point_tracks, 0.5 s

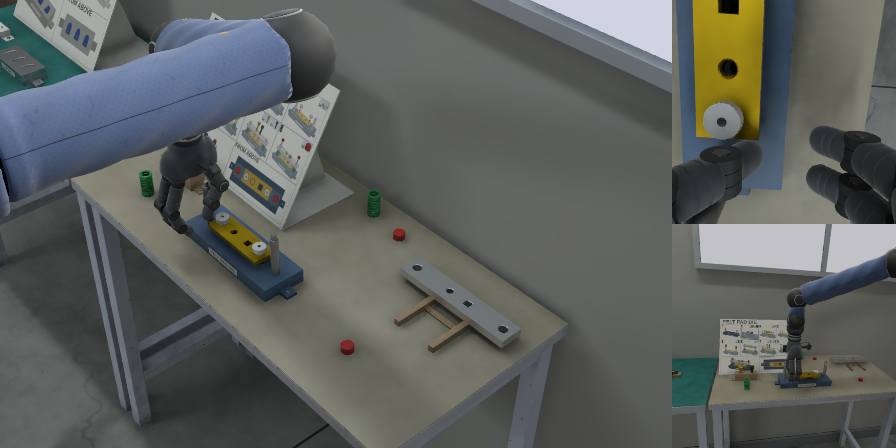R -266 -14 1849, 1 78 62, -76 41 -51, 32, tips 0 -27 176, 15 27 178, -15 28 178. Base. Camera 1221, 0 -78 -63
0: (188.3, 163.7, 1.774)
1: (205.9, 210.0, 1.862)
2: (183.4, 221.1, 1.836)
3: (0.000, -0.027, 0.176)
4: (0.015, 0.027, 0.178)
5: (-0.015, 0.028, 0.178)
base: (0.000, 0.000, 0.000)

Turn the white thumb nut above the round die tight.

0: (212.1, 161.1, 1.781)
1: (228.6, 206.4, 1.871)
2: (206.7, 218.9, 1.842)
3: (0.000, -0.028, 0.177)
5: (-0.015, 0.027, 0.178)
base: (0.000, 0.000, 0.001)
